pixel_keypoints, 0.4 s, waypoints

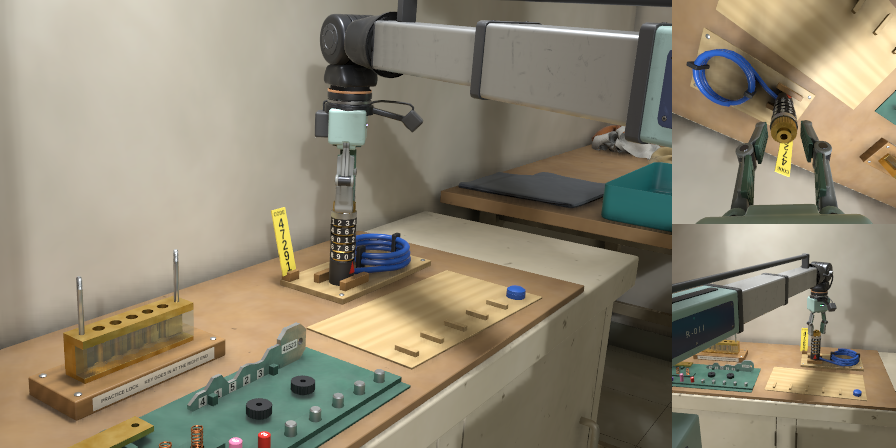R 14 -38 1159, -4 96 27, -8 26 -96, 42. Base. Camera 412, 4 -96 -27

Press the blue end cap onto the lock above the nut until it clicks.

R557356500546469499559485501
